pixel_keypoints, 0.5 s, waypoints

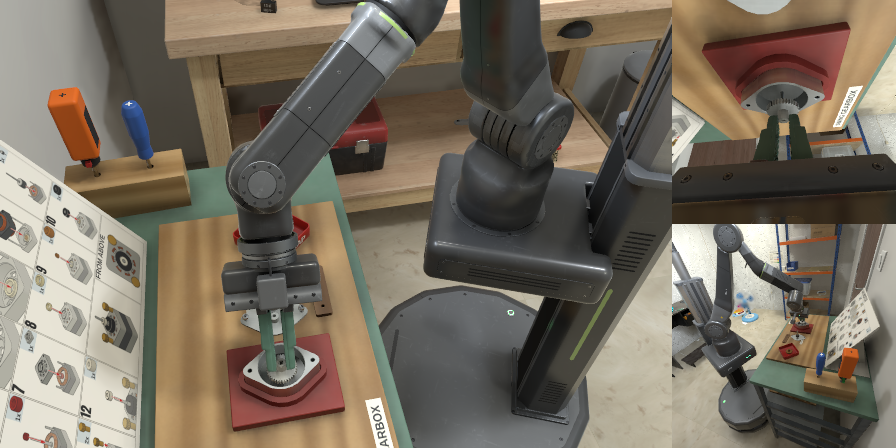R -67 162 705, 8 98 20, 99 -10 9, 11. Base. Camera 1564, 0 -68 -73

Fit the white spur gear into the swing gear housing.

R435566514437707514453704513
